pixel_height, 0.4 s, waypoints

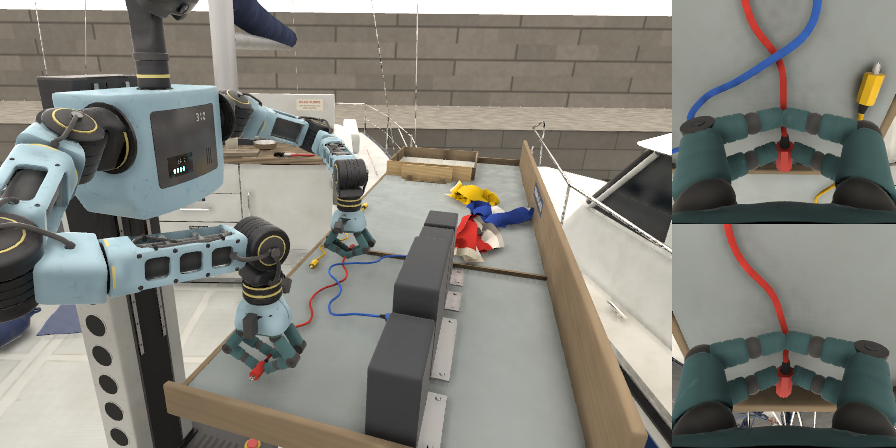R -107 471 582, 0 100 0, 95 0 -30, 0, tips 19 -5 107, 19 6 108, -19 13 108, -19 -11 107. L 36 470 1000, 1 100 -1, -95 1 32, 0, tips 19 4 107, 19 -5 107, -19 -11 107, -19 13 107. Base. Camera 493, 0 35 94, 100 -1 0

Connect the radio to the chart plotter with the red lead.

R266365025500500500500t500515485i500478474m500477475r500523476 L347256025500499501501t500486485i500521476m500523475r500477476 B500500500
